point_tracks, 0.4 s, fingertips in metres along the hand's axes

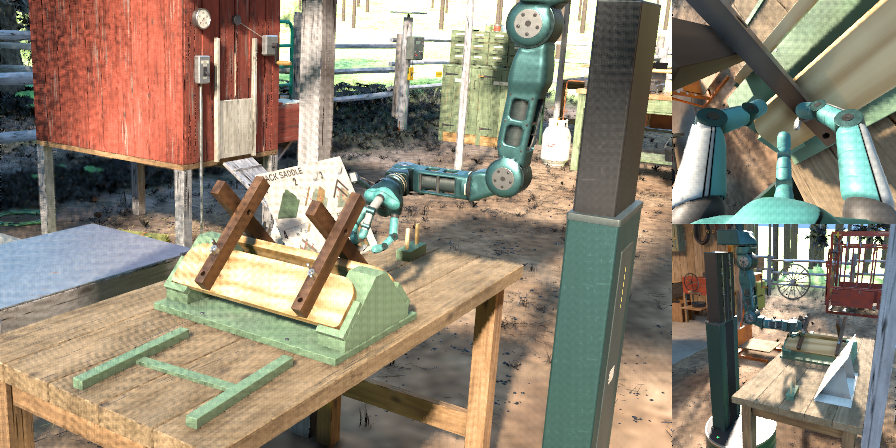R 66 37 1800, -42 81 -41, 11 49 87, 41, tips 0 -31 152, 22 13 151, -27 15 152. Base. Camera 641, 4 -97 -25
0: (384.6, 197.1, 1.849)
1: (362.8, 232.6, 1.774)
2: (364.8, 245.3, 1.827)
3 thumb: (0.000, -0.031, 0.152)
4 index: (0.022, 0.013, 0.151)
5 middle: (-0.027, 0.015, 0.152)
base: (0.000, 0.000, 0.000)

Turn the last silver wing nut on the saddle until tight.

0: (392.6, 204.2, 1.864)
1: (371.3, 239.1, 1.785)
2: (373.3, 252.8, 1.845)
4 index: (0.030, 0.018, 0.153)
